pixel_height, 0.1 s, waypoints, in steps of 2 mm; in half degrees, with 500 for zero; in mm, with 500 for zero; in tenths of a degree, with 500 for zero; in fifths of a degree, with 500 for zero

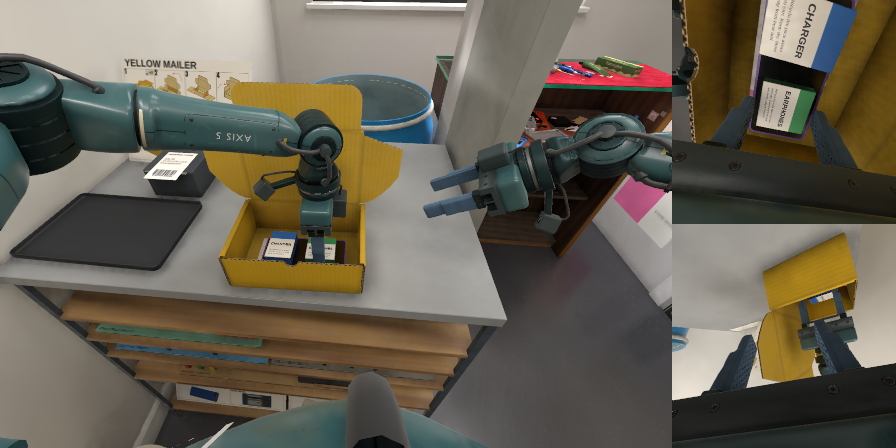R 162 293 381, -76 58 29, -36 -1 -93, 64. L -28 398 377, 0 100 0, 6 0 100, 62. Base. Head 6 43. Camera 1299, 0 68 73, 100 0 0

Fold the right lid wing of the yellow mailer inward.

R436195503501499499500 L307222480501500501470 B500500500 E505502
